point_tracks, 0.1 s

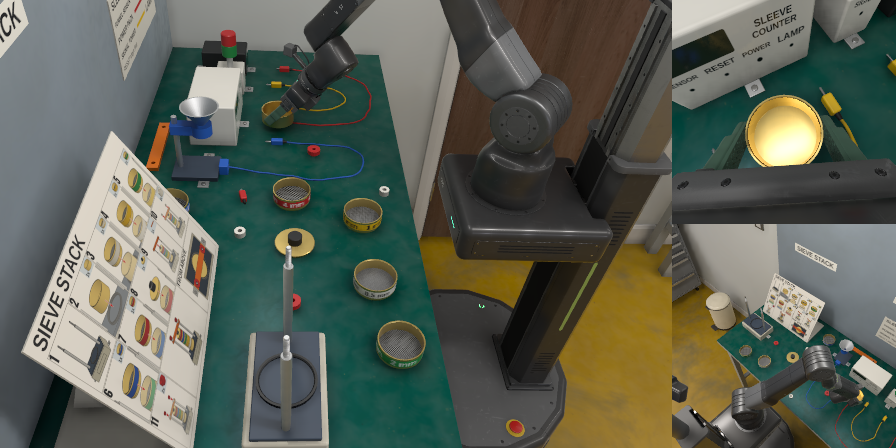R -144 -279 1414, -66 38 65, 35 -62 70, 78. Base. Camera 1602, 6 -73 -68
0: (307.1, 84.2, 1.336)
1: (268.3, 119.9, 1.380)
2: (285.0, 100.8, 1.449)
base: (0.000, 0.000, 0.000)

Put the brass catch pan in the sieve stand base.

0: (305.3, 74.8, 1.319)
1: (267.0, 110.2, 1.367)
2: (282.2, 93.2, 1.428)
